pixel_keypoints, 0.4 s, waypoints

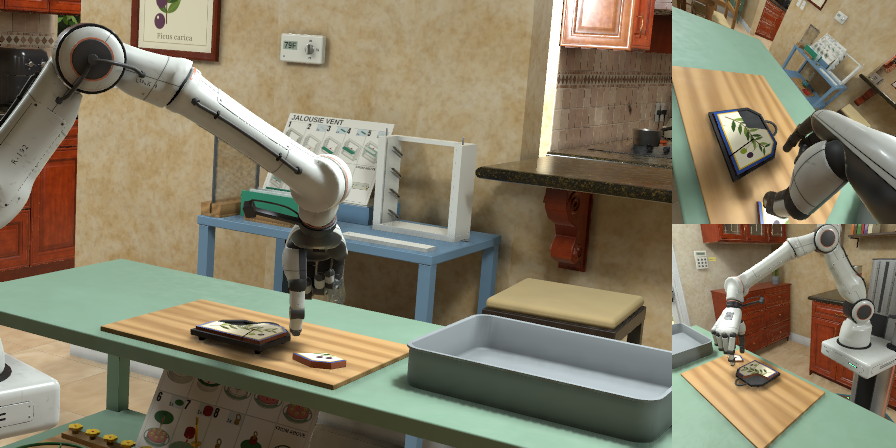R -70 163 1970, -8 98 16, -2 -16 99, 52, tips 21 15 177, 21 117 178, 9 61 105, -14 57 93, -30 56 84. Base. Camera 569, 6 -98 -17

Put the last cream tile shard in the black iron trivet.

R482548477466655479490642477t500500500i500500500m500500500r500500500l500499500 B500500500
